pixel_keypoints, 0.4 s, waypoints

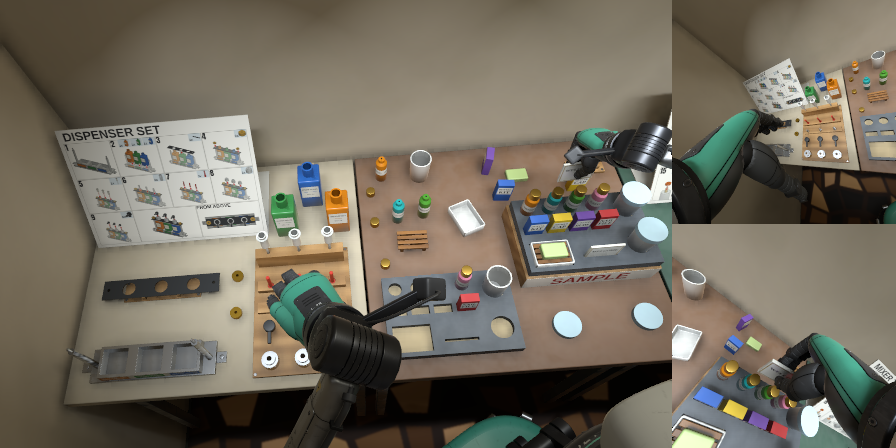R 493 -109 1012, 9 51 85, -6 -85 52, 1, tips 15 39 124, 24 54 126, 6 55 125, -10 42 56, -22 42 51. L -16 129 655, 5 50 86, 53 72 -45, 96, tips 15 12 123, 21 -106 124, 4 -106 125, -13 -107 122, -28 -104 102. Base. Camera 1056, -6 -50 -87

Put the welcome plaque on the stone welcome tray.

R711454442697513447695504444t501511496i499494497m500495497r500499501l500500500 L479590500
